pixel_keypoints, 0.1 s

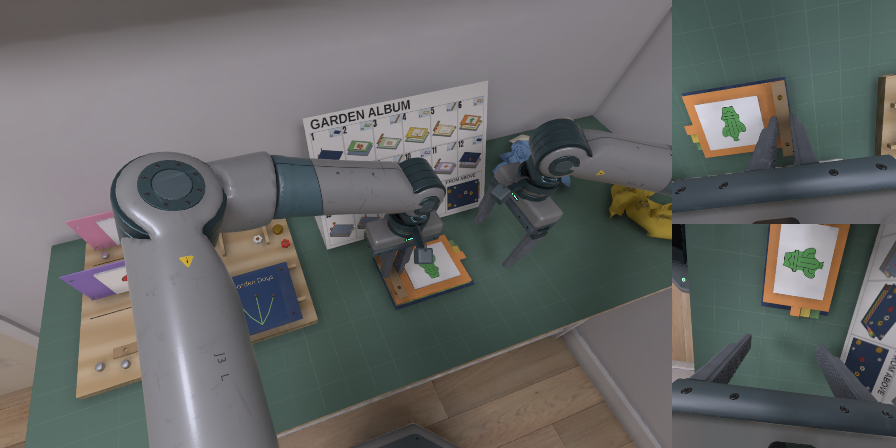R 338 32 764, -1 57 82, -32 -78 54, 104. L 117 94 750, -1 58 82, -95 25 -19, 19. Base. Camera 1522, 1 -57 -82

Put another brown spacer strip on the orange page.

R681469500673557500641488500 L564520503550568505559564500 B500500500
